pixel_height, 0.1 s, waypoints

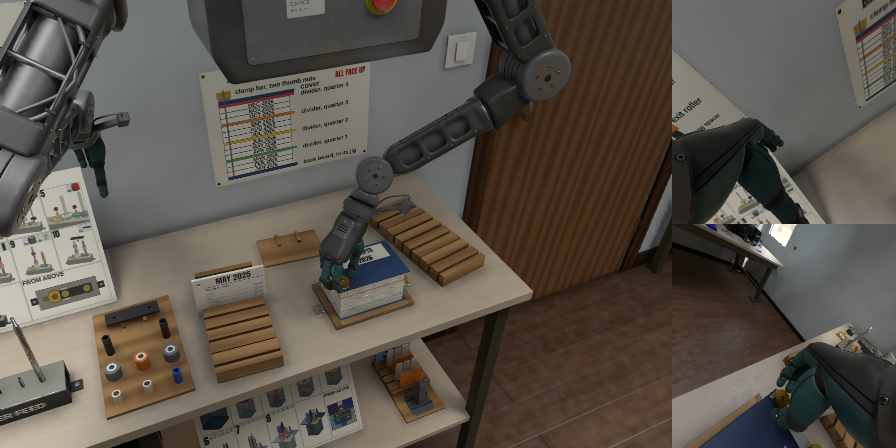R 15 803 853, -2 100 3, -63 1 -77, 30, tips 14 24 124, 24 69 125, 6 69 125, -10 40 62. L -463 620 955, 0 100 0, 39 0 -92, 96, tips 15 12 123, 21 -106 124, 4 -106 125, -13 -107 122. Base. Camera 915, 0 61 79, 100 0 0

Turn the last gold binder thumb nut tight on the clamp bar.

R342279112499418499499t500501500i500500500m500499500r500500503 L099175295 B500500500
